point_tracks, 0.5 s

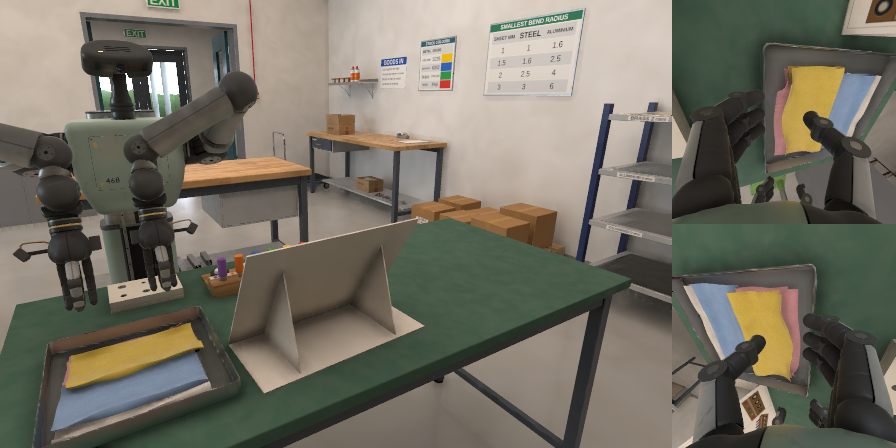R -540 163 873, 17 99 3, -48 6 87, 44, tips 0 -31 145, 23 30 147, 0 30 147, -23 30 147. L -400 137 968, 17 99 2, 47 -6 -88, 45, tips 0 32 145, 23 -30 147, 0 -30 147, -23 -30 147. Base. Camera 537, 0 -95 -30
0: (68.4, 244.2, 0.870)
1: (78.2, 301.8, 0.846)
2: (80.0, 298.6, 0.901)
3: (0.000, -0.031, 0.145)
4: (0.023, 0.030, 0.147)
5: (0.000, 0.030, 0.147)
6: (-0.023, 0.030, 0.147)
10: (154.8, 231.0, 0.965)
11: (165.4, 282.5, 0.940)
12: (162.3, 280.6, 0.997)
13: (0.000, 0.032, 0.145)
14: (0.023, -0.030, 0.147)
15: (0.000, -0.030, 0.147)
16: (-0.023, -0.030, 0.147)
base: (0.000, 0.000, 0.000)

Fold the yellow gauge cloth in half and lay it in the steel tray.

0: (62.9, 222.2, 0.876)
1: (72.2, 279.0, 0.847)
2: (74.6, 276.9, 0.911)
3: (0.000, -0.037, 0.145)
4: (0.023, 0.036, 0.147)
5: (0.000, 0.036, 0.147)
6: (-0.023, 0.036, 0.147)
10: (153.0, 211.4, 0.967)
11: (163.6, 262.4, 0.938)
12: (160.1, 261.4, 1.004)
13: (0.000, 0.039, 0.145)
14: (0.023, -0.036, 0.147)
15: (0.000, -0.036, 0.147)
16: (-0.023, -0.037, 0.147)
